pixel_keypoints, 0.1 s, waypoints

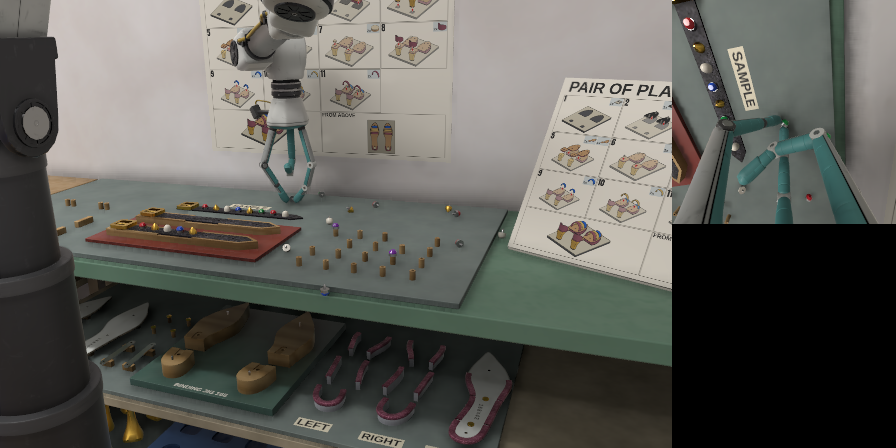R -92 -58 1311, 3 95 30, 89 -16 44, 32, tips 0 -12 200, -38 -22 123, -10 6 200. Base. Camera 361, -3 -95 -30

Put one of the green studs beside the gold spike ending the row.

R457366489455458481465450494t500502500i500500500m502500499 B500499500
